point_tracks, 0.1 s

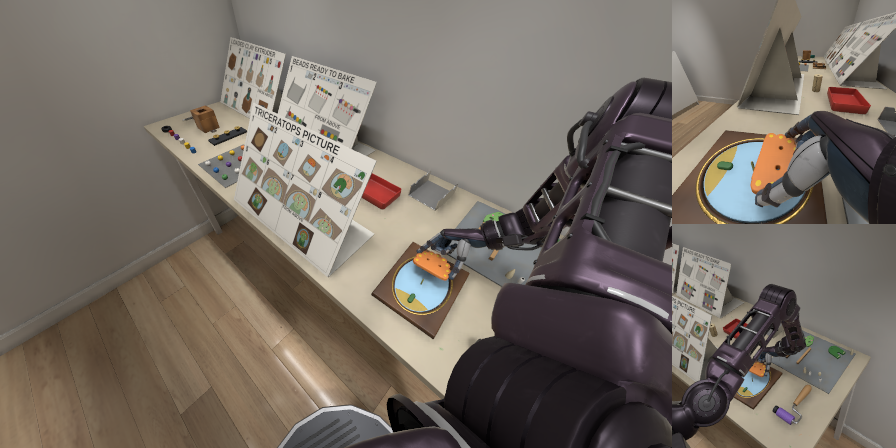R 233 88 589, -50 81 30, -63 -58 52, 53, tips 13 -5 104, 13 84 106, 5 37 58, -8 35 52, -18 34 47. Base. Camera 553, 0 -68 -74
0: (468.8, 218.6, 0.553)
1: (448.3, 271.3, 0.570)
2: (422.2, 250.9, 0.608)
3: (0.013, -0.005, 0.104)
4: (0.013, 0.084, 0.106)
5: (0.005, 0.037, 0.058)
6: (-0.008, 0.035, 0.052)
7: (-0.018, 0.034, 0.047)
base: (0.000, 0.000, 0.000)

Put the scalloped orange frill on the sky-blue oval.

0: (467.9, 220.2, 0.556)
1: (444.7, 270.3, 0.577)
2: (424.2, 254.1, 0.607)
3: (0.013, -0.002, 0.105)
4: (0.013, 0.081, 0.107)
5: (0.005, 0.037, 0.059)
6: (-0.008, 0.034, 0.052)
